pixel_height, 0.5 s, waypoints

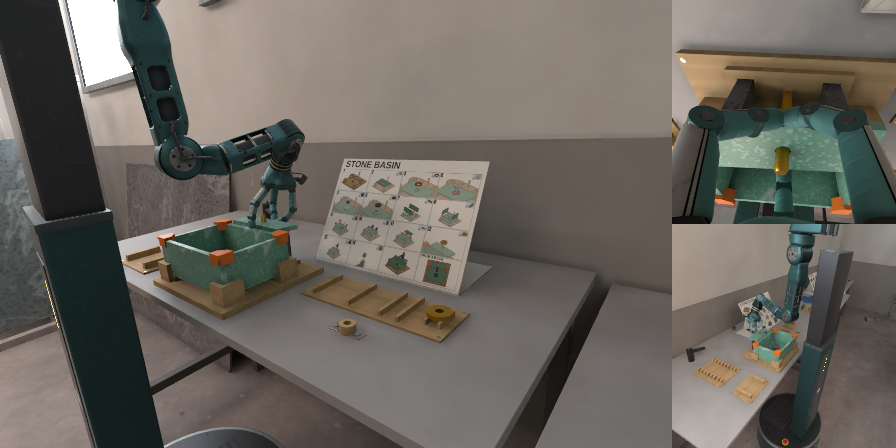R -185 266 1037, -17 98 -10, 34 -3 -94, 45, tips 0 -9 142, 6 3 144, -67 38 151. Base. Camera 383, -2 26 96, 100 7 0

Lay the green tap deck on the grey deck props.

R274222116500500499502t500499500i501501500m498501500 B500500500
